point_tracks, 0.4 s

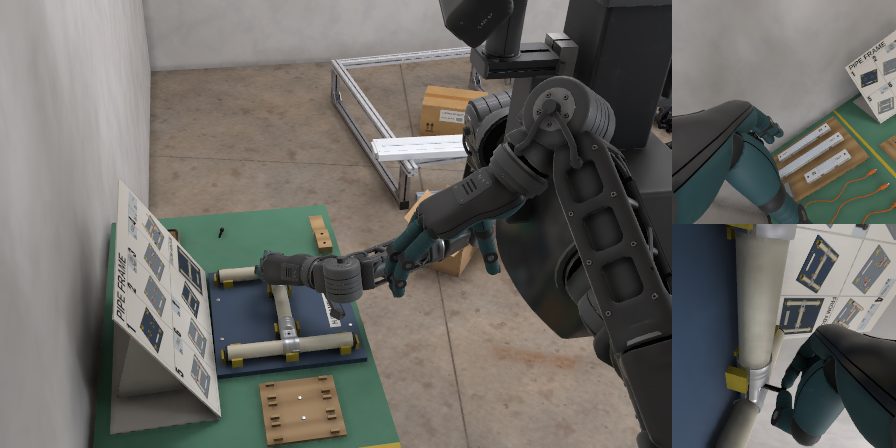R -129 84 1654, -21 -21 95, -98 4 -21, 0, tips 17 35 106, 19 55 108, 7 43 69, -10 41 61. L 124 52 888, -3 82 58, 99 -7 15, 96, tips 15 12 123, 21 -106 124, 4 -106 125, -13 -107 122. Base. Camera 1848, 2 -82 -58
0: (282.5, 278.1, 1.539)
1: (279.0, 262.2, 1.656)
2: (269.7, 262.6, 1.652)
3: (0.017, 0.035, 0.106)
4: (0.019, 0.055, 0.108)
5: (0.007, 0.043, 0.069)
6: (-0.010, 0.041, 0.061)
10: (455.2, 180.0, 0.819)
11: (491.3, 264.5, 0.897)
12: (393.7, 273.0, 0.880)
13: (0.015, 0.012, 0.123)
14: (0.021, -0.106, 0.124)
15: (0.004, -0.106, 0.125)
16: (-0.013, -0.107, 0.122)
base: (0.000, 0.000, 0.000)

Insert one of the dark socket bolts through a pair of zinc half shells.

0: (282.5, 279.2, 1.541)
1: (279.0, 263.2, 1.658)
2: (269.7, 263.7, 1.654)
3: (0.017, 0.037, 0.105)
4: (0.019, 0.053, 0.106)
10: (455.4, 180.1, 0.819)
11: (491.5, 264.6, 0.897)
12: (393.9, 273.1, 0.879)
